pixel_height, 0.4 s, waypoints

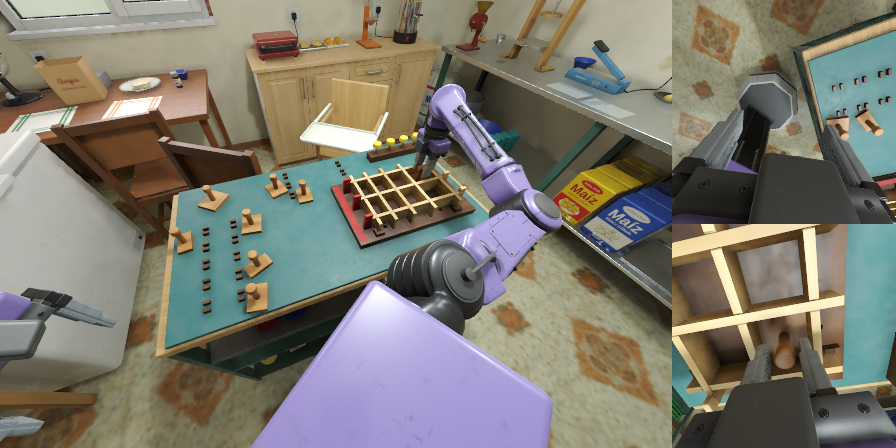R 285 469 602, 0 100 0, -35 0 94, 36. L -321 311 32, 0 100 0, 16 0 99, 94. Base. Head -52 52. Camera 561, 0 78 62, 100 0 0

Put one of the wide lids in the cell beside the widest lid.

R415157137500498500503 L062366250
